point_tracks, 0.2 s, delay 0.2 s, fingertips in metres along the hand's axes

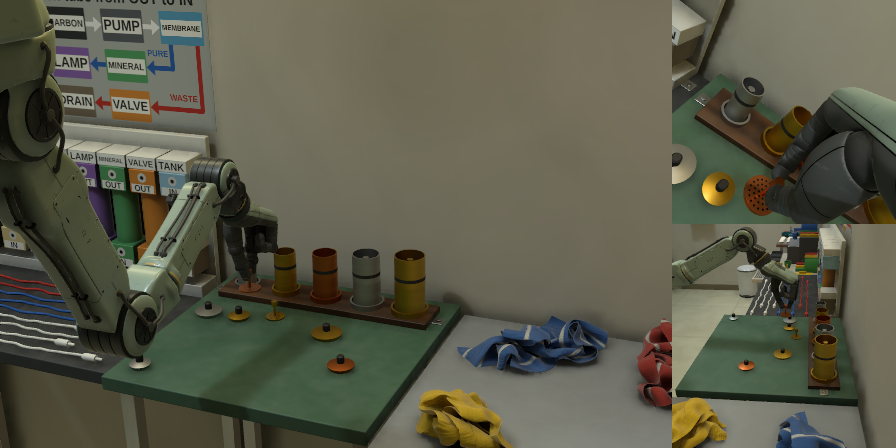R -166 84 1970, 5 92 39, 42 -37 83, 0, tips 19 41 148, 22 66 151, 8 53 78, -13 49 70. Base. Camera 895, -4 -93 -36
0: (243.4, 209.0, 1.924)
1: (246.2, 269.0, 1.962)
2: (251.3, 264.8, 1.979)
3 thumb: (0.019, 0.041, 0.148)
4 index: (0.022, 0.066, 0.151)
5 middle: (0.008, 0.053, 0.078)
6 ring: (-0.013, 0.049, 0.070)
base: (0.000, 0.000, 0.000)

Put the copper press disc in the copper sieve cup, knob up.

0: (284.0, 179.3, 1.945)
1: (286.0, 239.1, 1.983)
2: (290.7, 235.2, 2.000)
3 thumb: (0.020, 0.053, 0.145)
4 index: (0.024, 0.053, 0.146)
5 middle: (0.008, 0.053, 0.076)
6 ring: (-0.014, 0.052, 0.067)
